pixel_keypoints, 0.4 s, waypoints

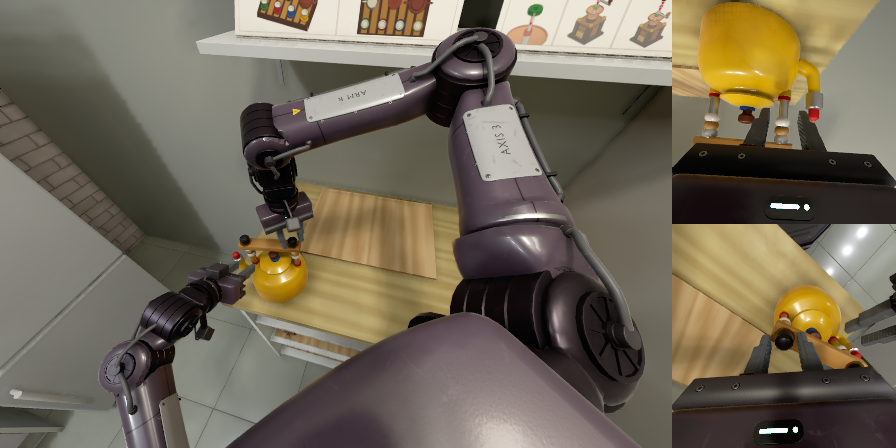R -110 39 561, 0 67 74, -88 35 -32, 33. L -244 114 587, 19 -22 96, -97 -17 15, 36. Base. Head -35 48. Camera 649, 0 -67 -74

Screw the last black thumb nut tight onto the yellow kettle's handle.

R447469500465515503445529497 L375596505398558504417565504 B500500500 E501500
